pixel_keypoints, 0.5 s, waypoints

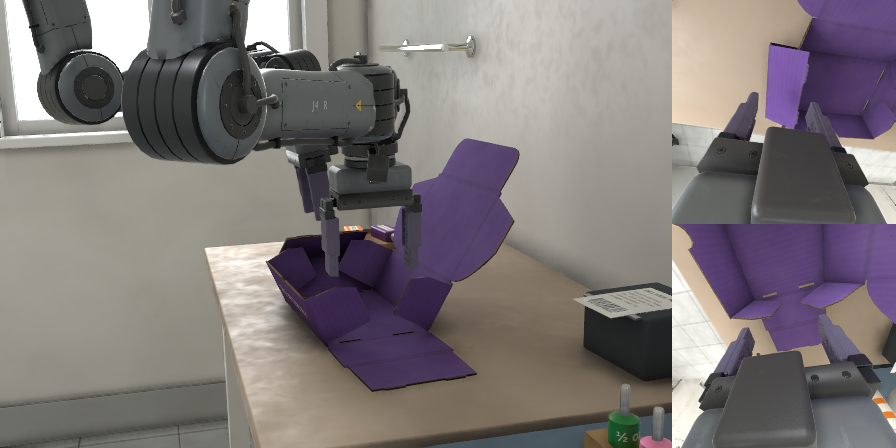R 46 47 1036, 3 98 21, 97 -8 24, 94. L -28 -26 1279, 18 96 21, 25 16 -96, 70. Base. Camera 1182, -3 -98 -21

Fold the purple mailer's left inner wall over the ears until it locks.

R544433520509575518582563521 L456401543482509540471507524 B500500500
